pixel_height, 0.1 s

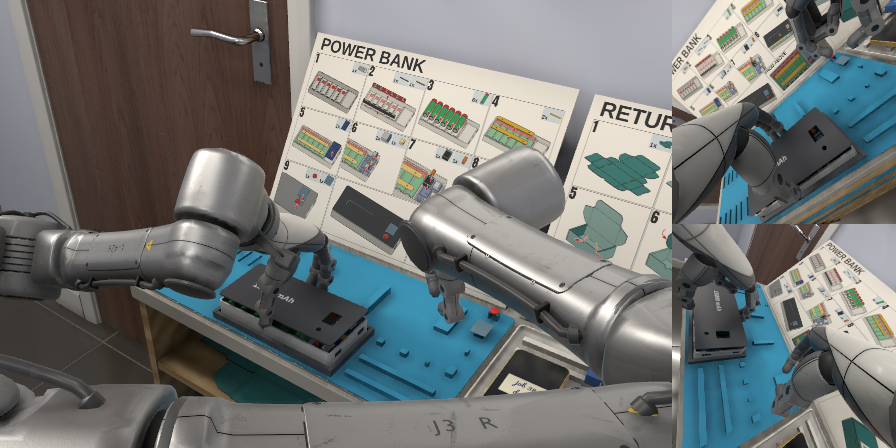R 121 522 655, 0 100 0, -16 0 99, 9, tips 17 33 122, 18 69 123, 7 47 80, -11 43 71. L -54 554 702, -8 99 6, -60 0 -80, 78, tips 11 -4 134, 25 -98 135, 7 -98 135, -11 -47 60. Base. Camera 604, 0 53 85, 100 0 0

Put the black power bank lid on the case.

R439301082500500500501t500499501i500500500m500500500r500500499 L293300048501500501485t501490500i500505500m500505500r500500500 B500500500
